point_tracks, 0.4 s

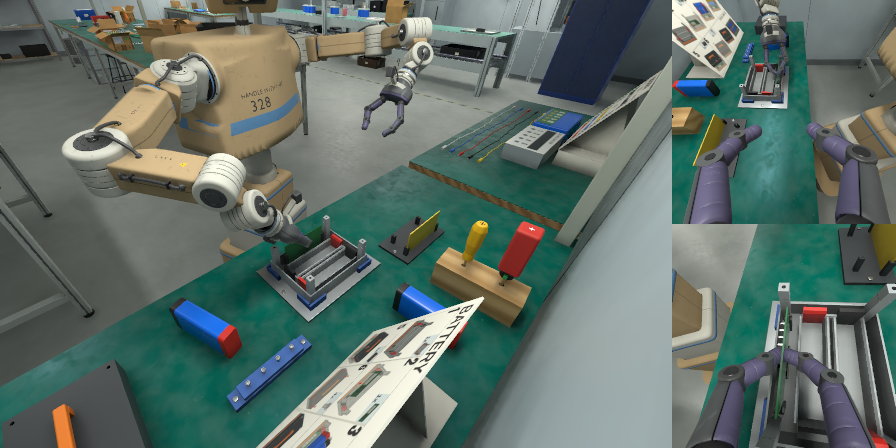R -82 35 755, 35 25 90, 74 51 -43, 0, tips 0 -7 145, 0 4 145. L 112 -268 840, -51 86 -5, -76 -42 50, 52, tips 0 35 146, 0 -34 147. Base. Camera 578, 2 -78 -63
0: (277.5, 225.3, 0.646)
1: (299.6, 234.8, 0.759)
2: (305.2, 239.0, 0.750)
3: (0.000, -0.007, 0.145)
4: (0.000, 0.004, 0.145)
10: (396.4, 91.5, 0.845)
11: (364.7, 124.1, 0.858)
12: (385.7, 130.8, 0.822)
13: (0.000, 0.035, 0.146)
14: (0.000, -0.034, 0.147)
base: (0.000, 0.000, 0.000)

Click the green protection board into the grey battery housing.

0: (277.4, 225.3, 0.646)
1: (299.2, 234.4, 0.759)
2: (305.5, 239.3, 0.749)
3: (0.000, -0.012, 0.145)
4: (0.000, 0.009, 0.145)
10: (396.4, 91.6, 0.845)
11: (364.7, 124.2, 0.858)
12: (385.7, 130.9, 0.822)
13: (0.000, 0.035, 0.147)
